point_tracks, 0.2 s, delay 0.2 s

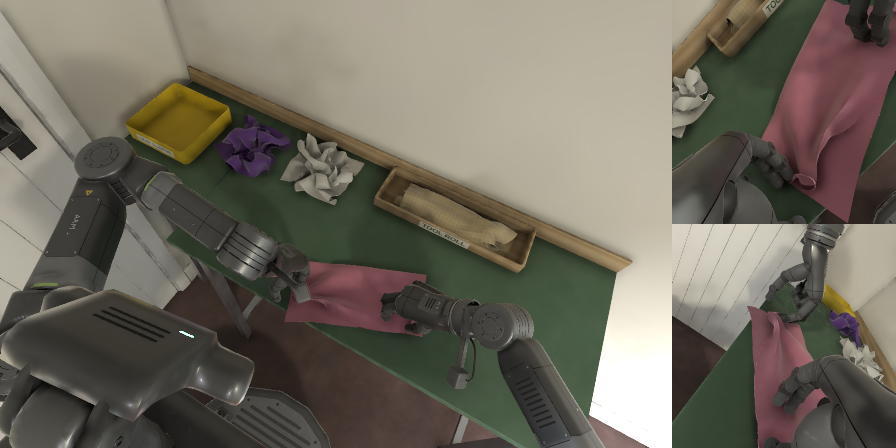R 126 191 774, -18 43 88, -82 -56 11, 31, tips 15 24 124, 24 70 125, 6 70 125, -10 40 66, -21 39 59. L -102 133 795, -21 68 70, -60 48 -65, 36, tips 15 -21 124, 23 -72 125, 6 -73 125, -10 -40 66, -21 -39 60. Base. Camera 775, 4 -52 -85
0: (420.9, 304.6, 0.668)
1: (409.2, 327.2, 0.771)
2: (387.8, 312.1, 0.777)
3: (0.015, 0.024, 0.124)
4: (0.024, 0.070, 0.125)
5: (0.006, 0.070, 0.125)
6: (-0.010, 0.040, 0.066)
7: (-0.021, 0.039, 0.059)
10: (293.1, 250.9, 0.711)
11: (275.5, 296.4, 0.777)
12: (294.3, 280.4, 0.813)
13: (0.015, -0.021, 0.124)
14: (0.023, -0.072, 0.125)
15: (0.006, -0.073, 0.125)
16: (-0.010, -0.040, 0.066)
17: (-0.021, -0.039, 0.060)
base: (0.000, 0.000, 0.000)

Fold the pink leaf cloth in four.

0: (422.8, 302.5, 0.659)
1: (412.6, 327.3, 0.762)
2: (387.4, 309.2, 0.769)
3: (0.016, 0.019, 0.124)
4: (0.024, 0.072, 0.125)
5: (0.006, 0.072, 0.125)
10: (293.5, 247.9, 0.703)
11: (274.3, 294.6, 0.768)
12: (297.0, 276.0, 0.809)
13: (0.015, -0.016, 0.124)
14: (0.023, -0.077, 0.125)
15: (0.006, -0.078, 0.125)
